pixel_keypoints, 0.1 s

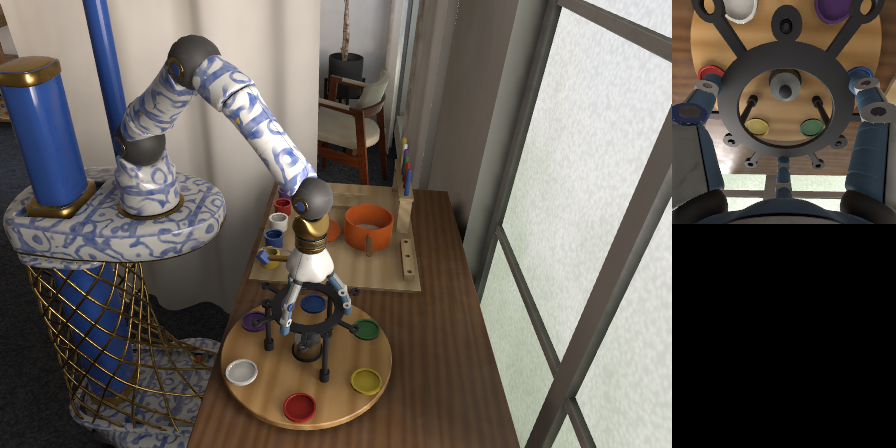R -56 167 1009, -6 84 53, 54 -42 73, 142, tips 0 -78 147, 70 39 146, -69 39 147. Base. Camera 840, 5 -84 -54

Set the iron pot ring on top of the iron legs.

R473551501449653507491594496t501552500i424459487m572466490 B500500500
